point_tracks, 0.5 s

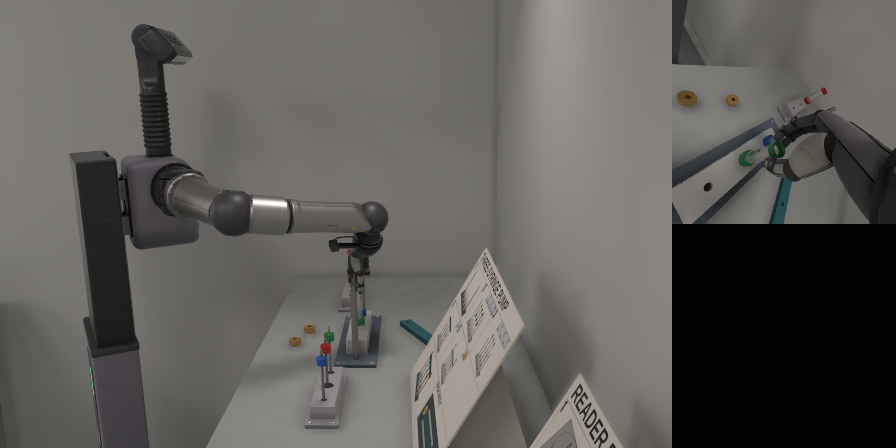R 50 142 1559, 4 98 21, -20 -19 96, 24, tips 13 21 104, 20 57 105, 5 58 105, -8 34 55. Base. Camera 604, -4 -98 -21
0: (355.3, 233.8, 1.535)
1: (359.2, 288.0, 1.538)
2: (354.8, 282.5, 1.581)
3: (0.013, 0.021, 0.104)
4: (0.020, 0.057, 0.105)
5: (0.005, 0.058, 0.105)
6: (-0.008, 0.034, 0.055)
base: (0.000, 0.000, 0.000)

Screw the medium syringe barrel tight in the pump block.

0: (355.2, 233.7, 1.535)
1: (360.4, 287.0, 1.544)
2: (353.8, 282.9, 1.576)
3: (0.013, 0.022, 0.105)
4: (0.019, 0.054, 0.105)
5: (0.005, 0.050, 0.105)
6: (-0.008, 0.033, 0.055)
